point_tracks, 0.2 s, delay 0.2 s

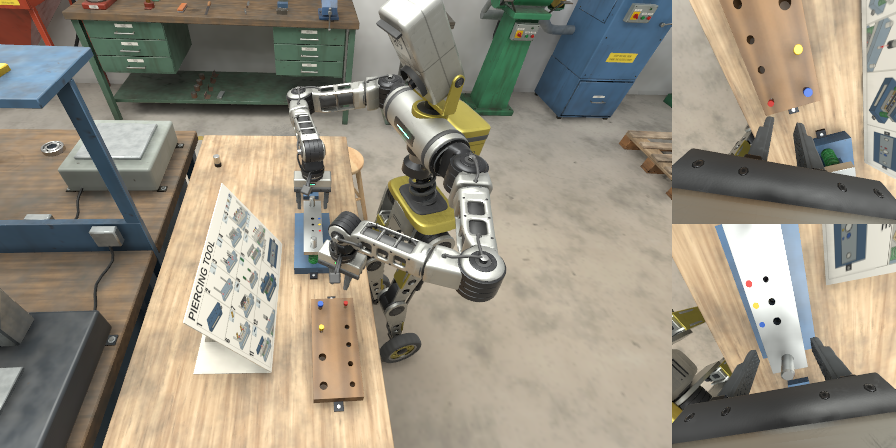R -76 -62 1149, -5 69 73, -100 1 -8, 72. L 10 153 948, -5 69 72, -89 -35 27, 29. Base. Camera 921, 5 -68 -73
0: (311.6, 174.4, 1.062)
1: (325.6, 203.6, 1.153)
2: (296.9, 203.7, 1.145)
10: (341.8, 252.4, 0.861)
11: (330.6, 277.3, 0.954)
12: (347.1, 284.6, 0.941)
base: (0.000, 0.000, 0.000)

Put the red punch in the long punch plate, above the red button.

0: (310.6, 154.3, 1.131)
1: (324.5, 183.3, 1.222)
2: (296.3, 183.4, 1.214)
10: (349.6, 266.6, 0.875)
11: (337.8, 289.8, 0.968)
12: (354.1, 297.1, 0.955)
